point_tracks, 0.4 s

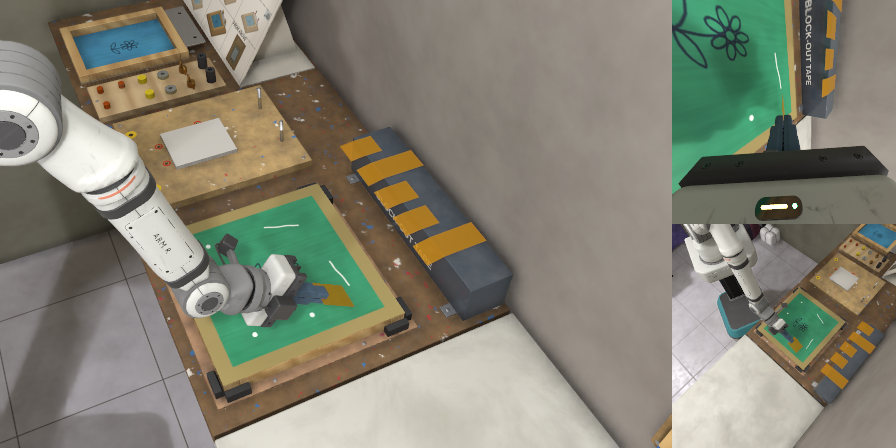R -28 113 1121, 72 12 68, 53 -73 -43, 0. Base. Camera 990, 3 -68 -74
0: (257.6, 289.1, 1.039)
1: (314.0, 297.8, 1.125)
2: (320.5, 289.2, 1.116)
base: (0.000, 0.000, 0.000)

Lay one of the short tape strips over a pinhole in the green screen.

0: (244.8, 302.8, 1.048)
1: (295.7, 316.9, 1.139)
2: (303.2, 308.7, 1.132)
